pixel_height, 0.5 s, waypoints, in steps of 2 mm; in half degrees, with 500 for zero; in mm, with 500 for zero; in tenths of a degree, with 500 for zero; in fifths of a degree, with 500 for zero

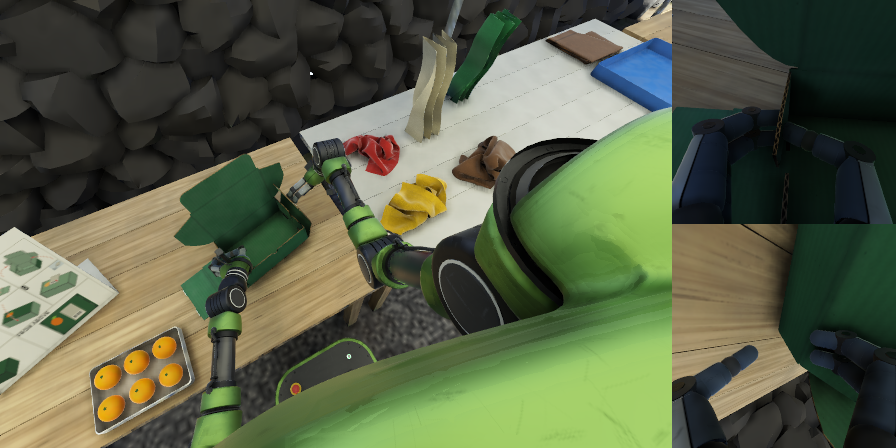R -133 783 553, -63 74 -25, -38 -57 -73, 52, tips 0 -35 133, 12 34 134, -12 34 134. L -359 828 354, -60 54 59, 71 2 70, 0, tips 0 5 126, 12 -8 131, -12 -8 130. Base. Head -29 60. Camera 1669, 0 87 49, 100 0 0

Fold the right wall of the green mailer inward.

R282207443497503495501t500501500i500501501m500501500 L224255419502500502500t500485487i500514491m500516491
